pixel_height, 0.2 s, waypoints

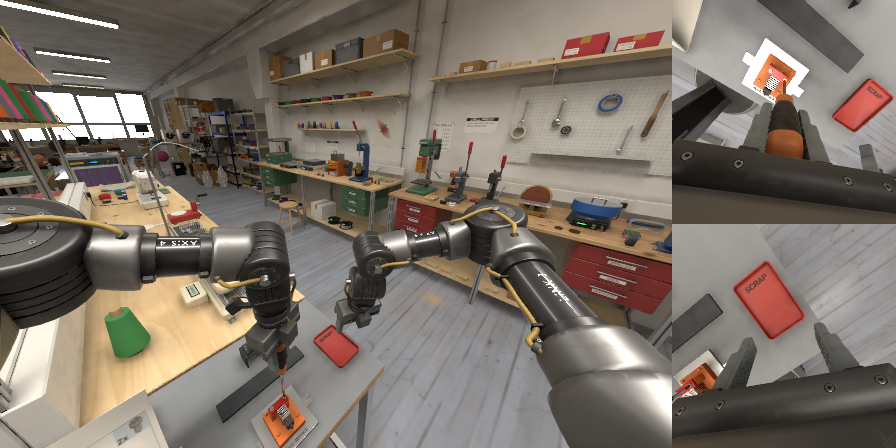R 46 525 473, -11 95 29, 93 0 37, 69. L -124 466 331, -1 100 0, 42 0 91, 29. Base. Camera 673, 0 40 92, 100 0 0

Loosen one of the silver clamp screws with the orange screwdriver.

R351323148 L279357203500441500471 B500500500
